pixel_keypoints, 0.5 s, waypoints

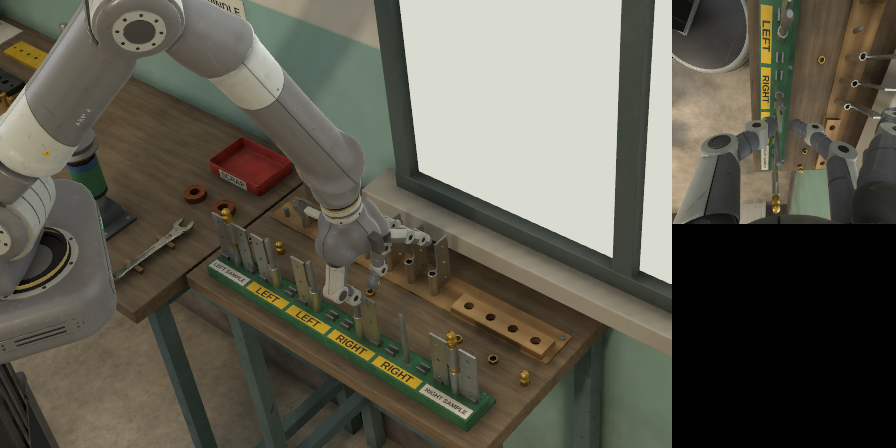R 44 98 1735, 19 67 71, 64 -64 43, 16, tips 0 -21 176, 30 123 158, 0 18 178, -30 122 159. Camera 1365, -14 -74 -65

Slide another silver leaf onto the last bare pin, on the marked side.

R532442507540533505543509509t500500501i500501499m500500500r500502498
